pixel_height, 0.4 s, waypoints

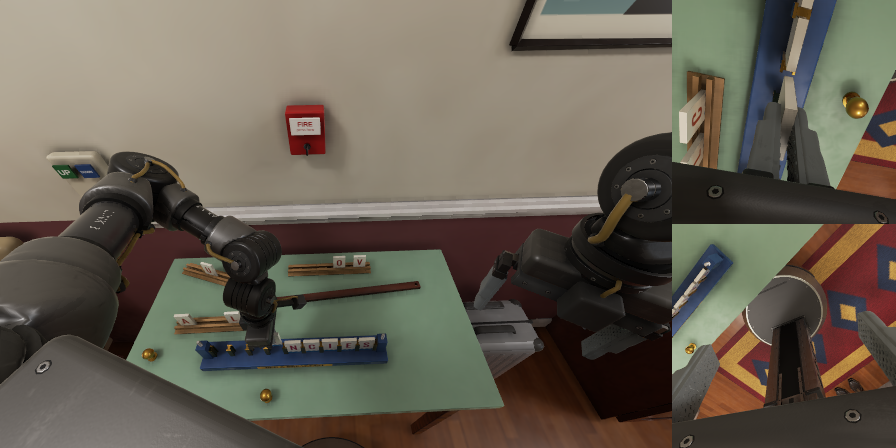R 242 318 142, 0 100 0, 86 0 -50, 110. L -162 654 256, 0 100 0, 4 0 -100, 7. Head 20 45. Camera 787, 0 71 70, 100 0 0

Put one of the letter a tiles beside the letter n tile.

R532320469 L270336130500500500493
